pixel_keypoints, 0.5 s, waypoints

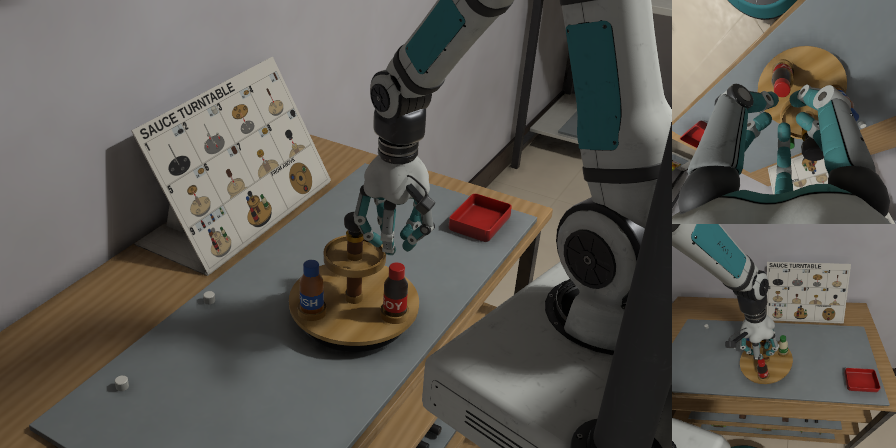R 92 22 1300, 0 83 55, -84 -30 46, 33, tips 0 -24 146, 23 -7 146, 14 20 147, -14 20 147, -23 -7 146. Base. Camera 931, 0 -84 -55

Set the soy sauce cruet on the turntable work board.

R562440505574545504543528506t500500499i500500500m500500500r500500500l500500500 B500500500
